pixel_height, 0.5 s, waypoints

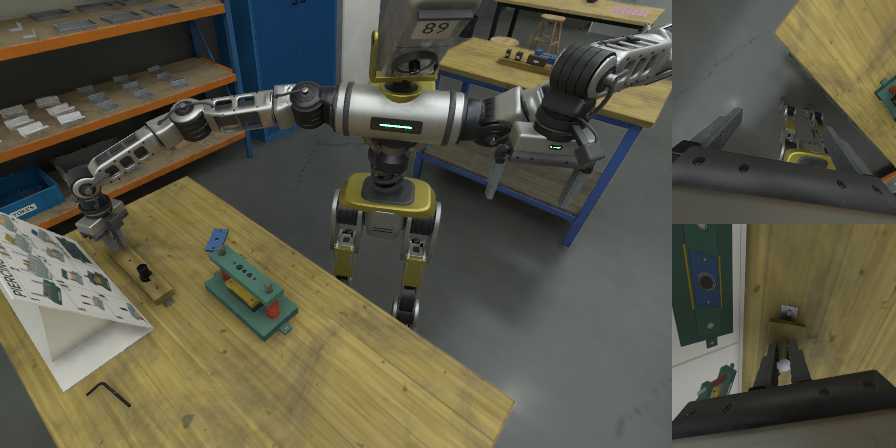R -585 734 717, 0 100 0, 31 0 95, 15. L 332 387 508, 0 100 0, -98 0 18, 110. Base. Camera 776, 1 67 74, 100 -1 0

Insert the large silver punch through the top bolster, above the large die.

R115241055500625501485 L527194389500500500500 B500500500
